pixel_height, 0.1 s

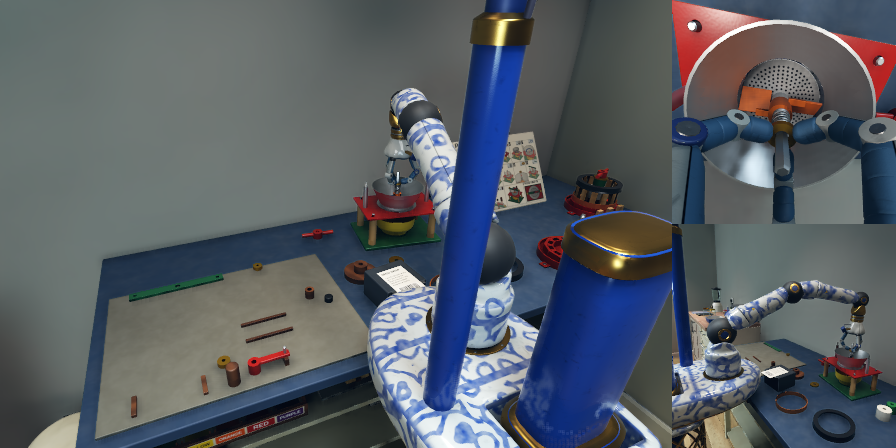R 196 501 1228, 0 100 -4, -99 0 12, 19, tips 0 -19 133, 15 8 132, -15 8 132. Base. Camera 686, 0 47 88, 100 0 0

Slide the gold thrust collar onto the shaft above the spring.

R396184179500500500485t500502498i497498498m503498498 B500500500
